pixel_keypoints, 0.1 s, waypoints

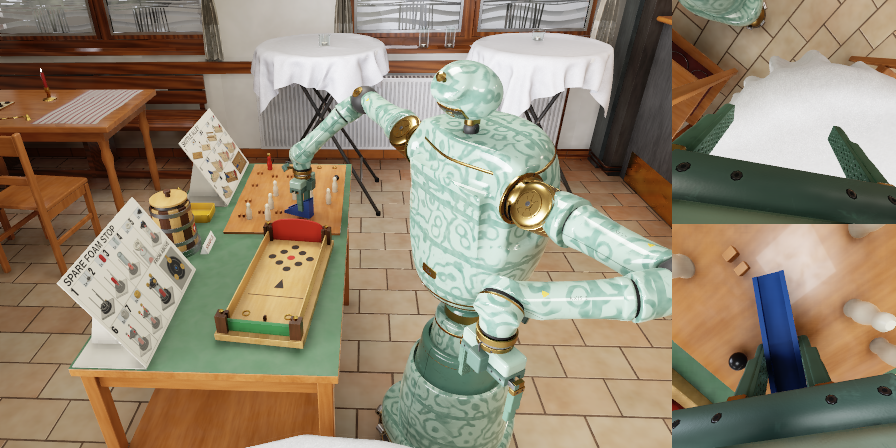R -120 -69 1881, 1 86 51, 45 -46 77, 34. L 277 307 935, 2 86 51, 45 44 -77, 110. Base. Camera 942, -2 -86 -51

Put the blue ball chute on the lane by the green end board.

R466427499465473506469470493 L657673500 B500501500
